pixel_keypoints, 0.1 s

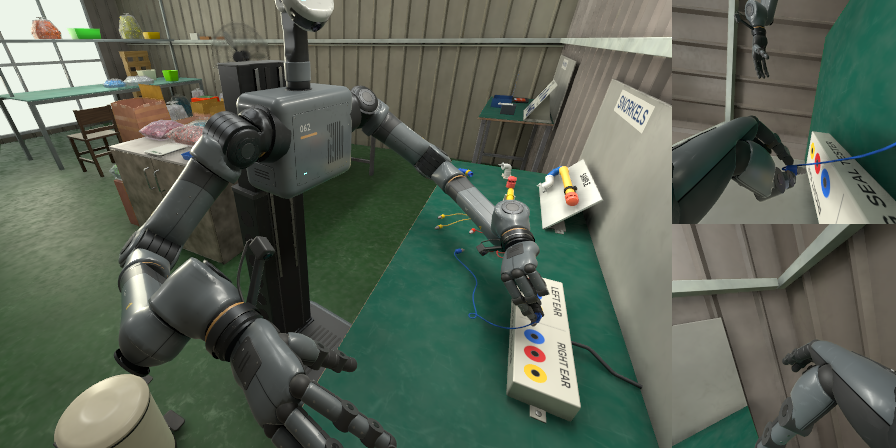R 23 180 317, 86 46 24, 16 20 -97, 96, tips 17 -13 122, 29 106 123, 6 107 125, -18 107 121. L 385 168 600, 32 90 -30, 68 0 73, 0, tips 17 -34 123, 24 -57 125, 6 -45 63, -14 -43 57. Base. Camera 559, 0 -86 -51

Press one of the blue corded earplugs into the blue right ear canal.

R414698500t500500500 L667543500698628496696630504t503490497i499509496m500500500r500500500 B500500500
